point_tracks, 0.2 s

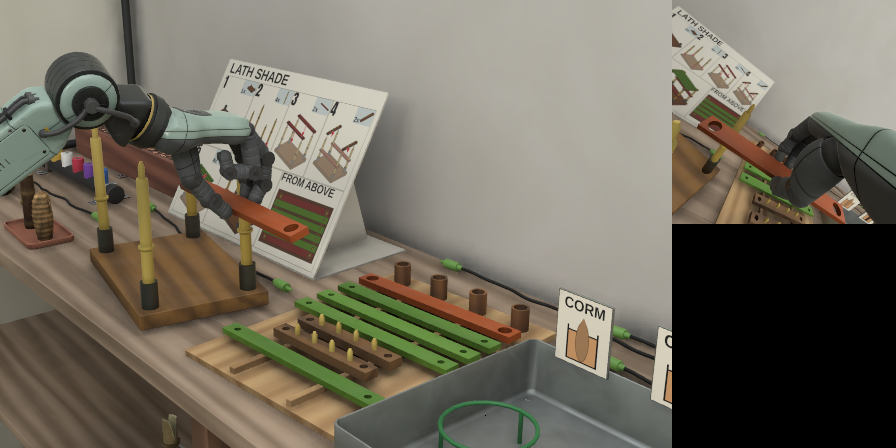R -128 -33 1252, 31 81 50, 76 -53 38, 22, tips 20 35 148, 31 75 150, 8 76 150, -13 52 67. Base. Camera 585, -1 -94 -33
0: (200.3, 117.5, 1.192)
1: (222.9, 205.8, 1.244)
2: (248.6, 189.1, 1.260)
3: (0.020, 0.035, 0.148)
4: (0.031, 0.075, 0.150)
5: (0.008, 0.076, 0.150)
6: (-0.013, 0.052, 0.067)
base: (0.000, 0.000, 0.000)

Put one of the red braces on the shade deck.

0: (188.6, 92.7, 1.214)
1: (220.1, 175.7, 1.271)
2: (236.5, 164.5, 1.280)
3: (0.021, 0.051, 0.143)
4: (0.030, 0.066, 0.147)
5: (0.007, 0.068, 0.146)
